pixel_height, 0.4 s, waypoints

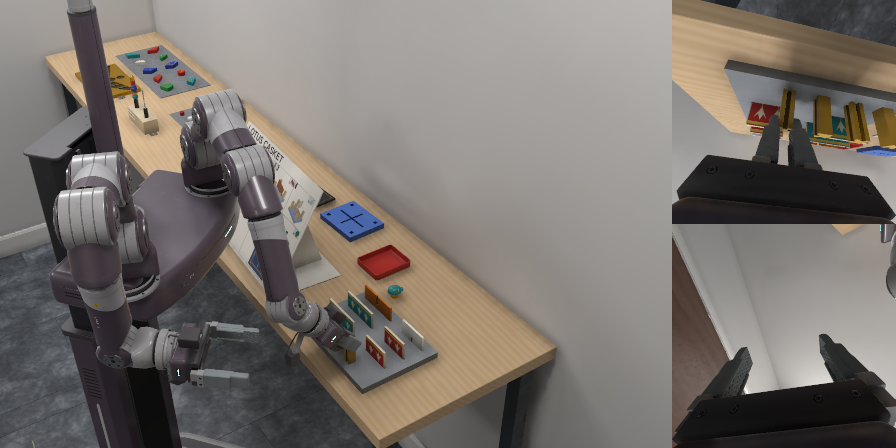R -173 963 1017, 99 7 -8, 9 -6 99, 94. L 5 1182 1293, 56 75 36, -54 0 84, 17. Base. Camera 1238, -1 56 83, 100 2 0

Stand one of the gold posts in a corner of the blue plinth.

R246356276500500500500 L349339058501500500483 B500500500
